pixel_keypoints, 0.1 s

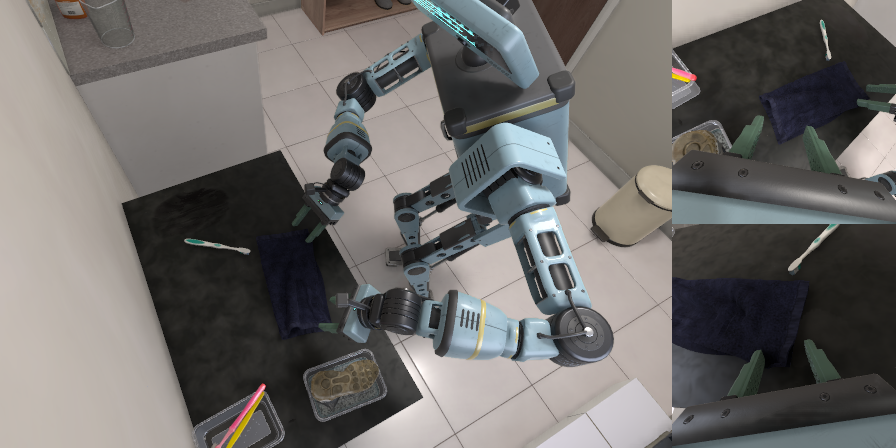R -92 18 1193, -59 72 37, -62 -70 37, 56. L -12 202 947, -64 17 75, 37 -78 50, 56. Camera 1796, 7 -52 -85

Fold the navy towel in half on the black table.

R491459496 L531631500
